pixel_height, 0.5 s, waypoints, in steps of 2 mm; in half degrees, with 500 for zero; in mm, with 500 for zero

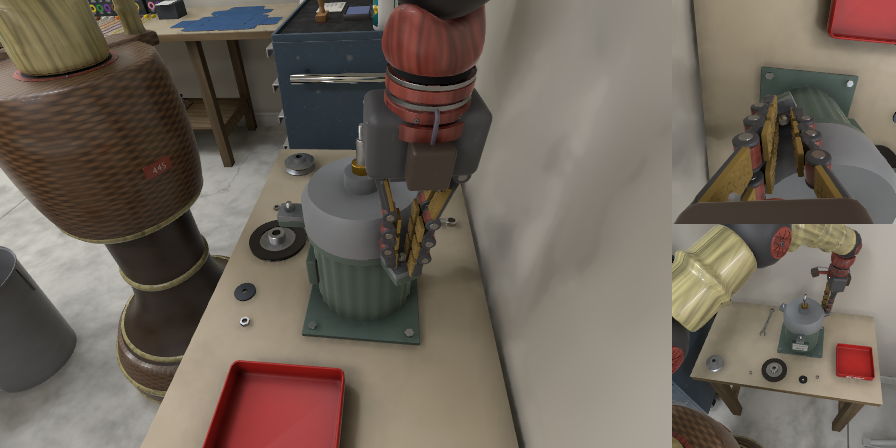R 57 293 282, -3 100 8, -100 -3 -2, 12. Camera 1191, -4 66 75, 100 6 0

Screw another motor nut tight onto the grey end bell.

R402251449502587512497
